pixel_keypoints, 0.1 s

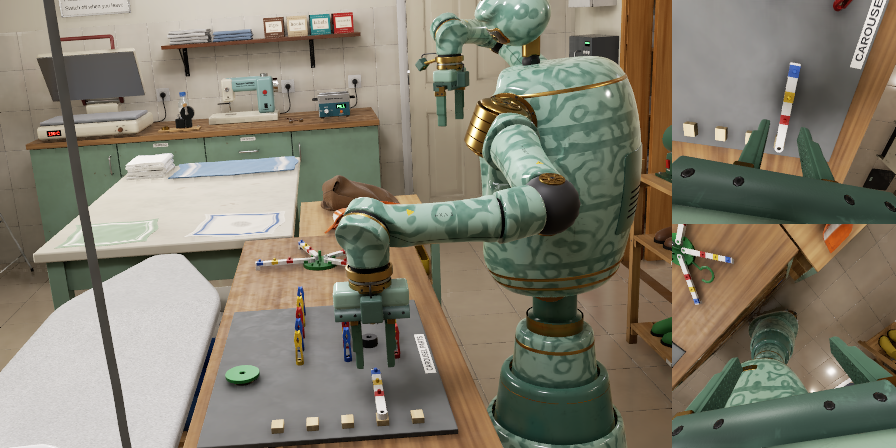R 288 -265 1901, 7 96 27, 48 -26 84, 110. L 60 206 1165, 8 96 28, 100 -7 -5, 36. Base. Camera 598, -7 -96 -27

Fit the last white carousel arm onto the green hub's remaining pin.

R612268500 L536610492559717491523722489 B500500500
